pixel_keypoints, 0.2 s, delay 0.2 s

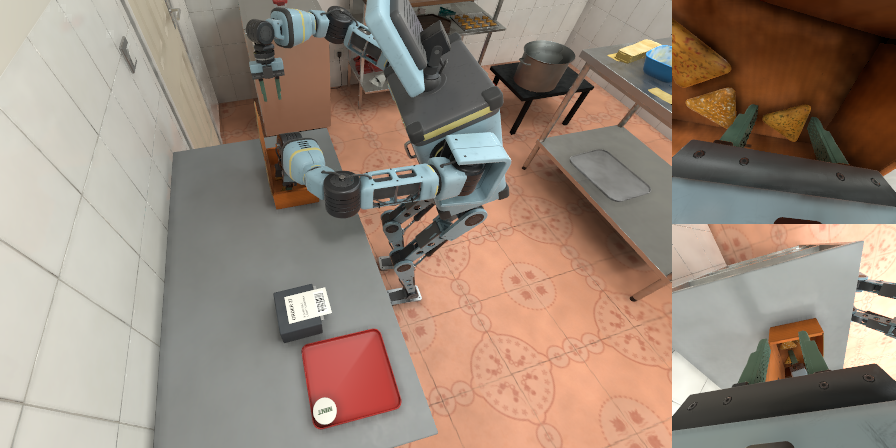R -232 -464 1200, 6 74 67, 97 -20 14, 40. L -181 -126 1205, -17 62 77, 22 78 -58, 69. Base. Camera 911, -1 -59 -81

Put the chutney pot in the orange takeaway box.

L450392459 B500500500
